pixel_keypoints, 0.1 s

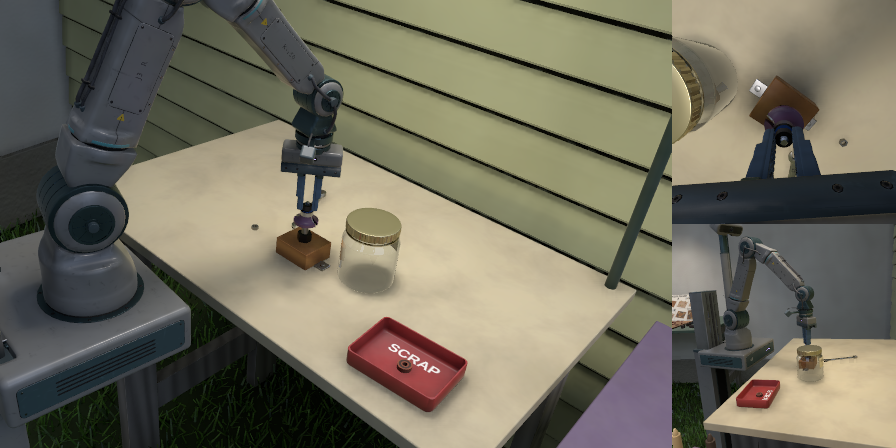R -55 -41 1288, -11 85 52, -99 -10 -4, 17. Base. Camera 763, 11 -85 -52

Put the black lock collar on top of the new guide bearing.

R476385501477470501465468501 B500500500
